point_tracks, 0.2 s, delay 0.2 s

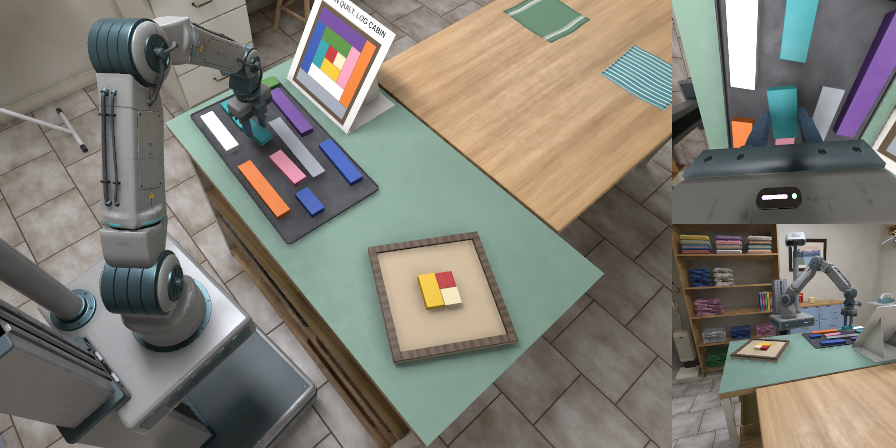R -218 -260 1200, -1 51 86, 65 -65 39, 39. Base. Camera 973, 1 -51 -86
0: (247.5, 93.6, 1.097)
1: (246.9, 133.4, 1.189)
2: (262.5, 121.1, 1.212)
base: (0.000, 0.000, 0.000)

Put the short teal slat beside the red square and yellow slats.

0: (250.8, 93.9, 1.088)
1: (250.4, 133.6, 1.180)
2: (265.0, 122.1, 1.202)
